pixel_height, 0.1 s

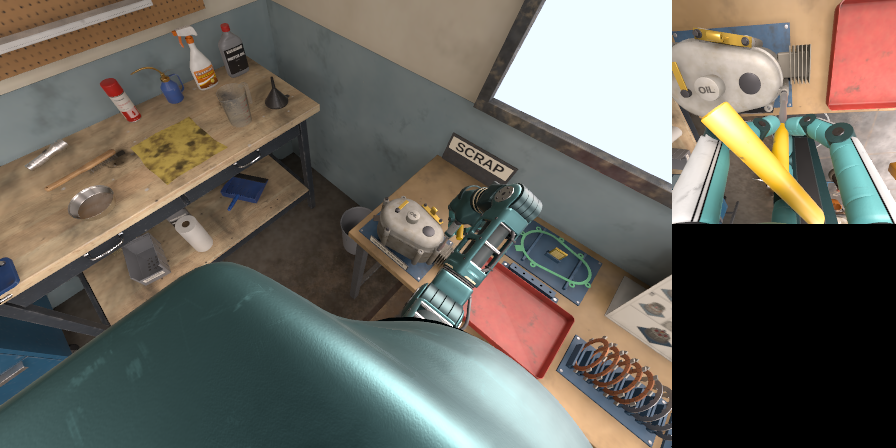R 328 660 377, -1 100 2, 19 2 -98, 7, tips 0 -14 150, 9 5 149, -10 6 149. Base. Camera 900, 0 86 52, 100 0 0

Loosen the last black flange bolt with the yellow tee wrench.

R452230237500500500520t500528480i470482473m531479470 B500500500
